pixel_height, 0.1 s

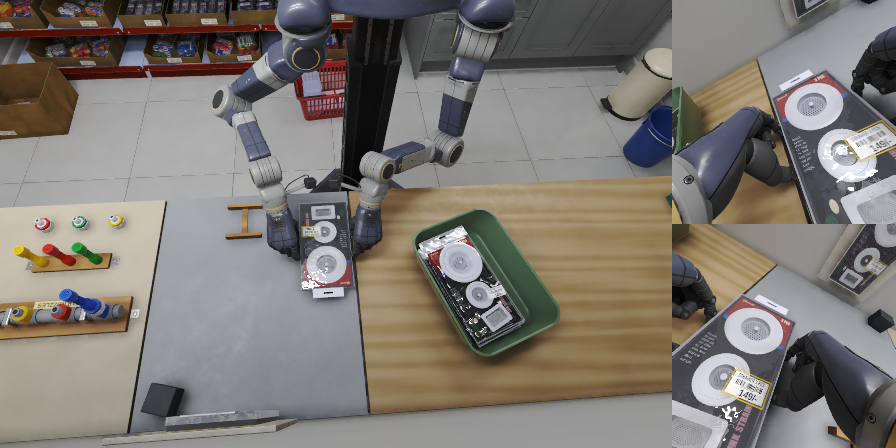R -87 931 403, 23 97 2, 6 0 -100, 32, tips 12 14 124, 14 80 125, 6 44 74, -10 40 66, -22 39 59. L 62 932 414, -23 97 -1, -8 -1 100, 32, tips 13 -15 124, 14 -80 125, 6 -44 75, -10 -41 66, -21 -39 59. Base. Camera 951, 2 89 45, 100 -2 0

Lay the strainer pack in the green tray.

R299242040500499499499t508500501i502499501m500500500r500500500l500500500 L350239040500501501500t506500500i503501501m500500500r500500500l500500500 B500500500
